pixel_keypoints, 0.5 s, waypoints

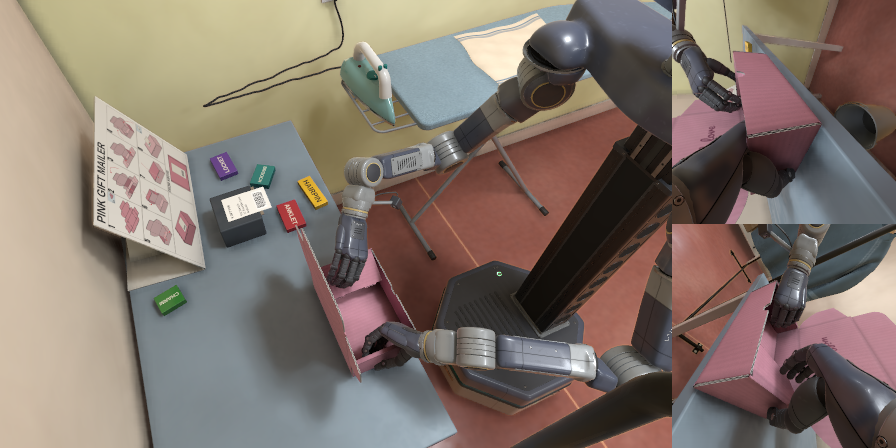R 11 112 1015, -42 72 54, 21 66 -72, 50, tips 15 14 124, 21 79 125, 4 79 125, -12 80 122, -27 81 109. L 87 292 936, -60 70 38, 43 69 -59, 4, tips 15 -35 124, 18 -53 125, 4 -54 125, -12 -54 121, -28 -52 109. Base. Camera 954, -3 -58 -81

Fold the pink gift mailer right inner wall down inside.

R519538504500569511504588543t502523496i500486499m500491499r500491500l500491500 L577654508541709508538698504t502467483i502518492m501508496r500502499l500502499 B500500500
